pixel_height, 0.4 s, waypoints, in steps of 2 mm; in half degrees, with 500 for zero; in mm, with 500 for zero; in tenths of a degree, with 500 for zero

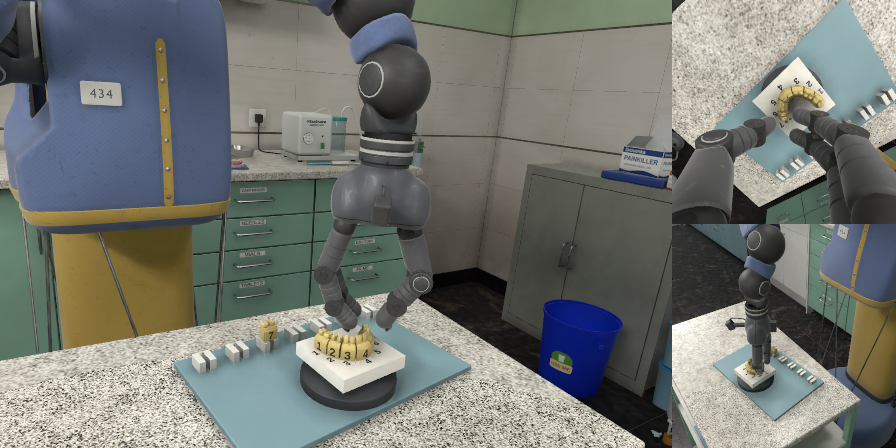R 54 250 523, -3 100 -1, -99 -2 15, 18, tips 0 -21 177, 15 20 179, -15 19 178. Base. Camera 1201, 2 27 96, 100 -6 0

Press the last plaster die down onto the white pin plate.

R334284487500539497502t500500500i500501499m500502500 B500500500
